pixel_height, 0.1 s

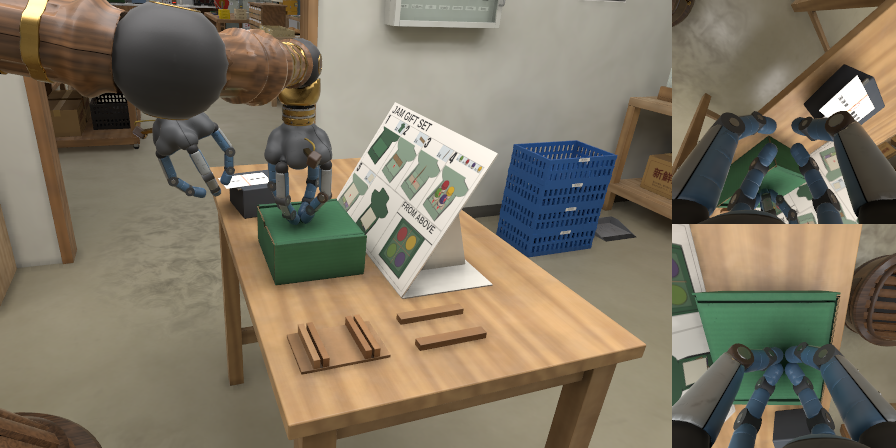R -56 402 913, 1 100 1, -89 1 46, 11, tips 0 -15 179, 16 0 179, 0 15 179, -16 0 179. L -251 392 1028, 36 92 18, -41 -2 91, 36, tips 0 28 179, 27 0 179, 0 -27 179, -27 0 179. Base. Camera 505, 2 42 91, 100 -4 0

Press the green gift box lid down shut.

R299204121500500500510t500493500i506500500m500506500r493500500 L210182110514510493501t500499500i500500500m500500500r500500500 B500500500
